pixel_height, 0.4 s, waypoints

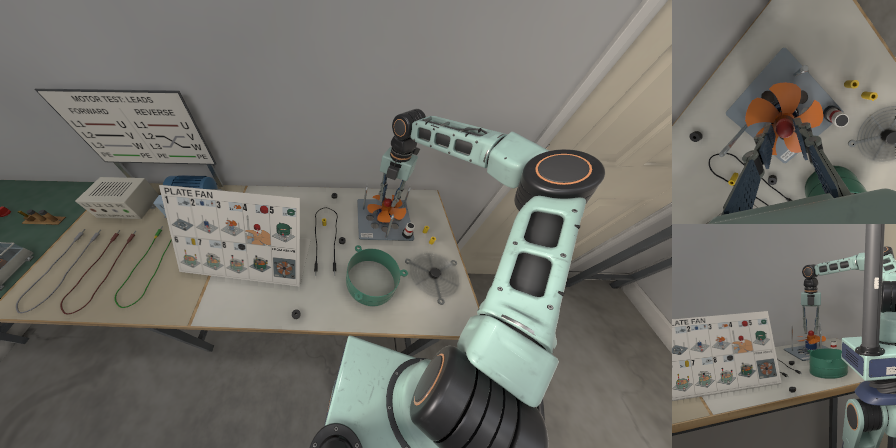R 194 589 581, -1 100 0, 85 0 -53, 35. Base. Camera 710, 0 79 62, 100 0 0

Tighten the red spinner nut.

R388197121499601499490
